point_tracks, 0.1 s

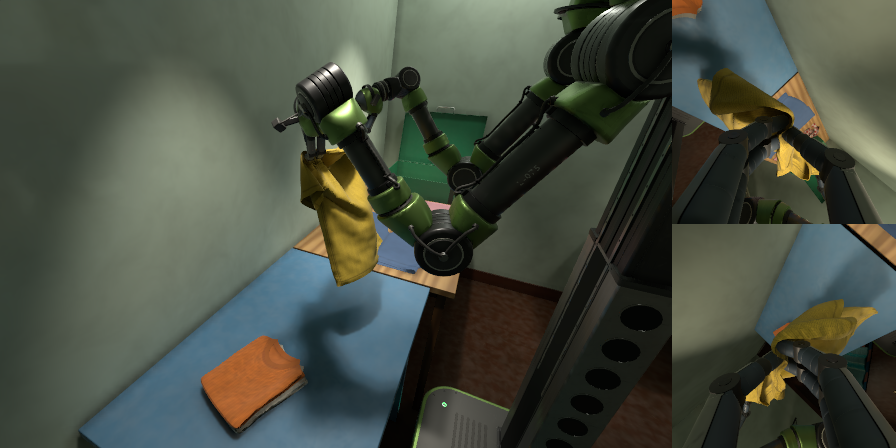R 46 -270 942, -49 87 9, 81 41 42, 0, tips 0 -8 146, 12 1 146, -12 4 148. L -59 -174 747, -6 47 88, -35 -83 42, 0, tips 0 5 146, 12 -4 147, -12 -4 147. Base. Camera 742, 2 -89 -46
0: (369.6, 99.0, 0.932)
1: (347.4, 132.7, 0.938)
2: (352.6, 136.2, 0.946)
3: (0.000, -0.008, 0.146)
4: (0.012, 0.001, 0.146)
5: (-0.012, 0.004, 0.148)
10: (310.4, 112.1, 0.642)
11: (309.4, 148.1, 0.752)
12: (312.1, 154.1, 0.743)
13: (0.000, 0.005, 0.146)
14: (0.012, -0.004, 0.147)
15: (-0.012, -0.004, 0.147)
base: (0.000, 0.000, 0.000)

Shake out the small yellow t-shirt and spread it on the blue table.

0: (370.5, 101.1, 0.933)
1: (348.3, 134.7, 0.939)
2: (353.5, 138.2, 0.948)
3: (0.000, 0.020, 0.128)
4: (0.012, -0.021, 0.133)
5: (-0.012, -0.021, 0.134)
10: (311.7, 115.2, 0.642)
11: (310.5, 150.7, 0.752)
12: (313.2, 156.8, 0.744)
13: (0.000, -0.024, 0.128)
14: (0.012, 0.020, 0.133)
15: (-0.012, 0.019, 0.134)
base: (0.001, 0.000, 0.000)
